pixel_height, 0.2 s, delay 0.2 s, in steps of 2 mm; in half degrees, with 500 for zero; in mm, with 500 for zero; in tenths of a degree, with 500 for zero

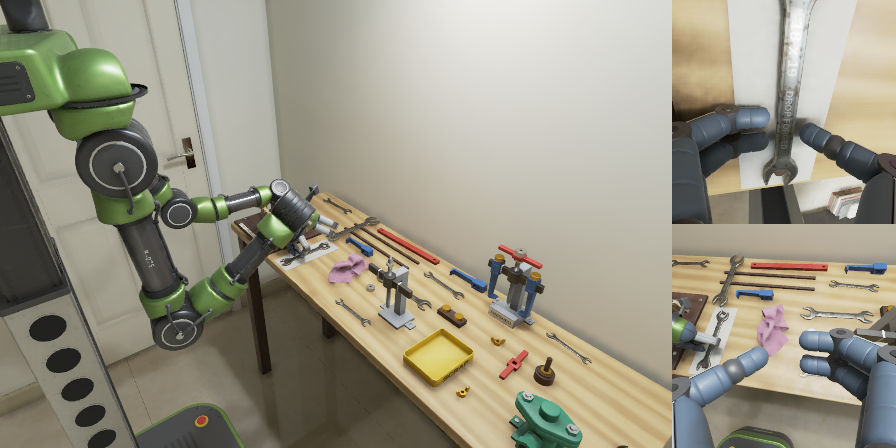R -40 570 980, 51 64 58, 75 0 -66, 25, tips 0 -21 130, 12 20 130, -12 20 131. L -141 824 1210, 12 98 -17, 58 -21 -78, 24, tips 0 21 129, 12 -19 130, -12 -19 130. Base. Camera 1679, -1 50 87, 100 2 0

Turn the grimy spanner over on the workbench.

R324225554500500500501t500499500i500500501m500500500 L299257425500500500503t500500500i500498502m500498502 B500500500
